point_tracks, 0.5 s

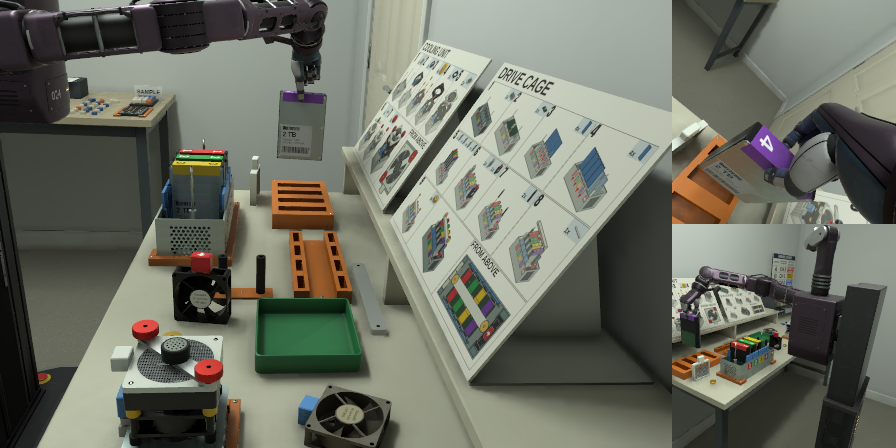R -77 -281 1236, 1 93 38, -10 -37 92, 10, tips 13 22 104, 13 54 105, 6 36 54, -8 34 49, -18 33 44. Base. Camera 458, 6 -93 -37
0: (298.0, 36.7, 1.191)
1: (300.0, 95.6, 1.222)
2: (299.4, 93.3, 1.250)
3: (0.013, 0.022, 0.104)
4: (0.013, 0.054, 0.105)
5: (0.006, 0.036, 0.054)
6: (-0.008, 0.034, 0.049)
7: (-0.018, 0.033, 0.044)
base: (0.000, 0.000, 0.000)

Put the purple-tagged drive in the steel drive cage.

0: (270.6, 1.0, 1.092)
1: (272.6, 65.7, 1.129)
2: (272.6, 64.5, 1.147)
3: (0.017, 0.056, 0.088)
4: (0.020, 0.021, 0.087)
5: (0.006, 0.037, 0.053)
6: (-0.008, 0.035, 0.048)
7: (-0.018, 0.034, 0.044)
